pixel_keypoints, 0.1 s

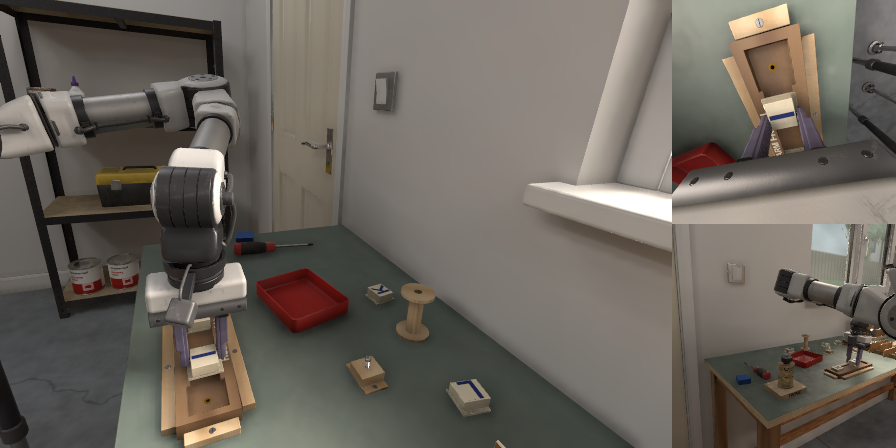R -181 173 474, -9 91 41, -91 9 -40, 35. Base. Camera 1170, 5 -94 -34

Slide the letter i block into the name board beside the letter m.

R361578500393680506340697495 B500500500
